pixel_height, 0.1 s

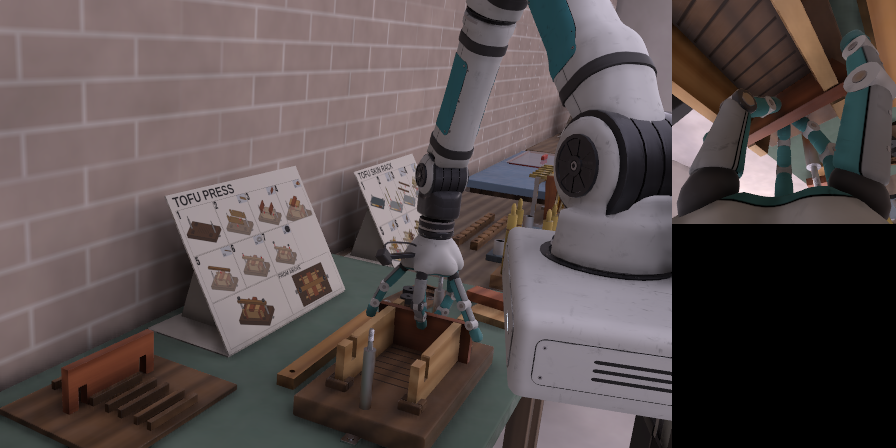R 189 468 1141, 0 100 -2, 46 2 89, 20, tips 0 -19 146, 90 -29 144, 10 14 146, -10 14 146, -99 -32 141. Base. Camera 563, 2 26 96, 100 -7 0

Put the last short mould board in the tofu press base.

R426311106500500500510t500494500i512496493m504506500r496506500l494498496 B500500500
